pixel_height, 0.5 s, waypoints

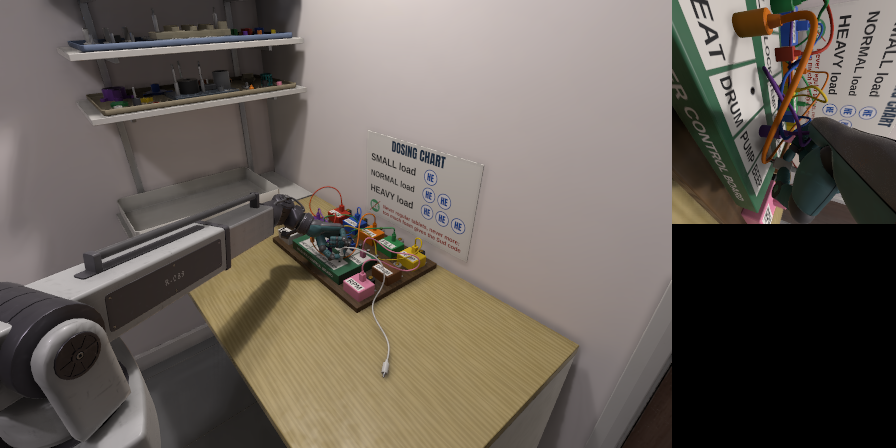R 3 621 894, 46 65 -60, 80 -1 60, 0, tips 16 37 105, 19 57 103, 7 32 69, -8 29 63, -17 31 56. Base. Camera 693, -1 49 87, 100 3 0

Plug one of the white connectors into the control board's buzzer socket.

R341259064500500500500t505528476i506477480m500500501r499500499l500500499 B500500500
